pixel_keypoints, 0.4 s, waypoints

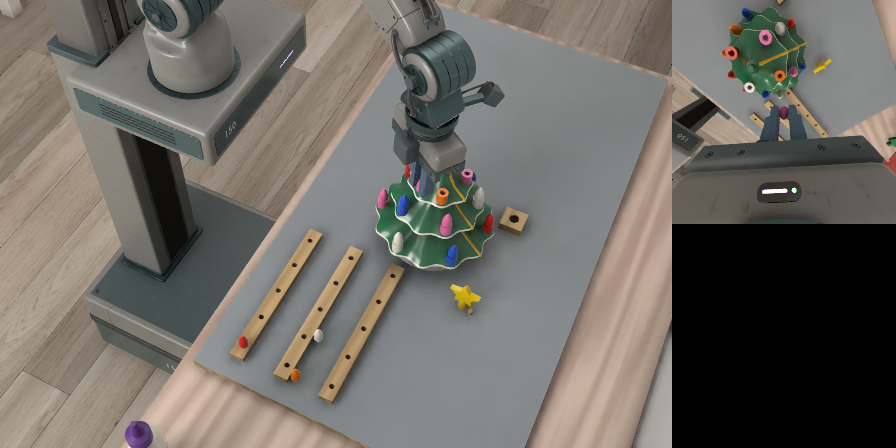R 122 -58 1185, -1 59 81, 47 72 -51, 13. Base. Camera 1155, 0 -58 -81

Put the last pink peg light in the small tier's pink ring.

R642304522625382519633403521 B500500500
